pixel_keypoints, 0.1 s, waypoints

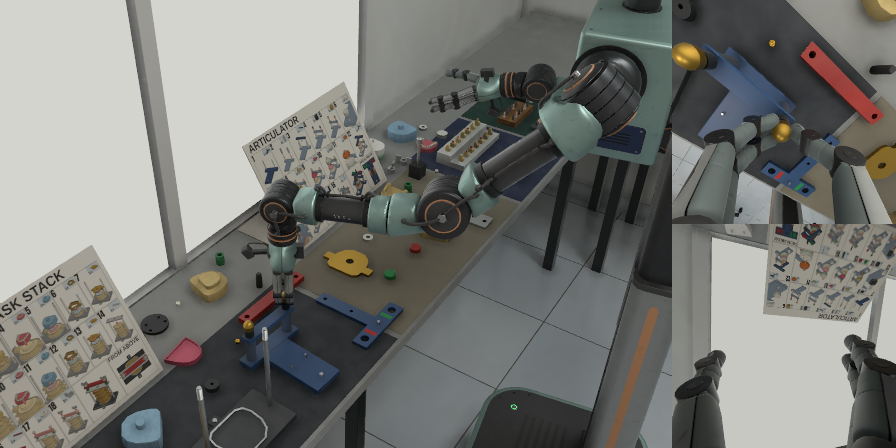R 265 -334 1949, -90 -2 44, -35 65 -68, 126, tips 0 -75 146, 12 74 147, -12 74 147. L -107 147 1656, 0 81 59, 0 -59 81, 10, tips 0 14 145, 12 -13 146, -12 -14 146. Base. Camera 2019, 0 -81 -59

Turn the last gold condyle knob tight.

R653292500613274500598321500t500500500 L446536499452599496446607503t500479490i500516493m500516493 B499501500
